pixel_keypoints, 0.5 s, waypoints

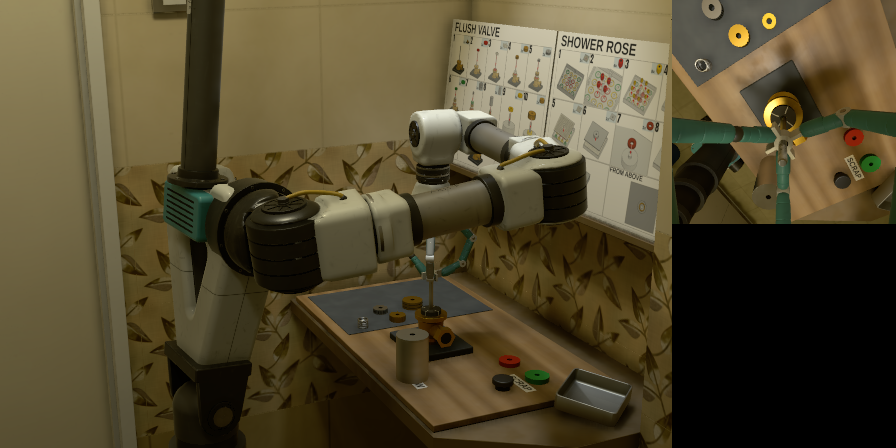R 176 118 1752, 2 96 28, 79 16 -60, 21, tips 0 -14 167, 21 12 167, -11 6 167. Camera 727, -2 -96 -27

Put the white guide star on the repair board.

R590444494583538491595541496t500504498i495497498m505499498
